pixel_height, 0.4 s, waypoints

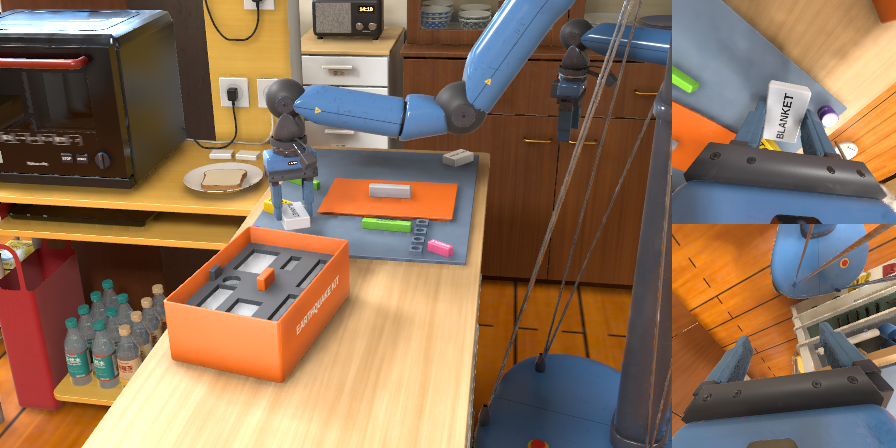R 534 626 1866, 0 100 0, -44 0 -90, 94. L -102 640 1461, 1 100 0, -96 1 -26, 49. Base. Camera 707, -1 42 91, 100 3 0

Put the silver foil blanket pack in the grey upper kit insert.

R567129081 L277192142500528500490 B500500500
